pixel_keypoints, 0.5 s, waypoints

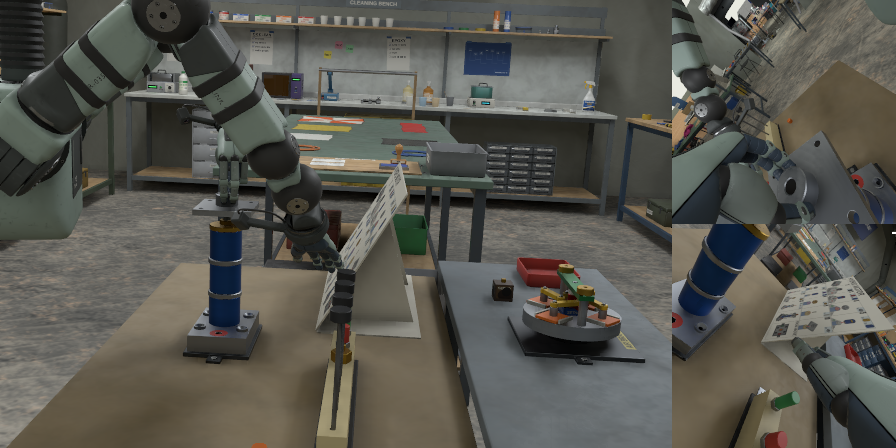R -44 104 1219, -4 98 21, 31 -19 93, 25, tips 46 87 62, 22 120 81, 4 128 85, -14 121 82. L -182 -48 1340, -4 98 21, -22 -21 95, 30, tips 13 -17 104, 20 -60 105, 5 -59 105, -9 -36 47. Base. Camera 502, 4 -98 -21

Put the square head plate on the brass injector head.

R474486500466605502475594498t500500500i500500500m500500500r500500500 L391357502390461496392467507t502476493i498511497m500511496r500501499 B499500500
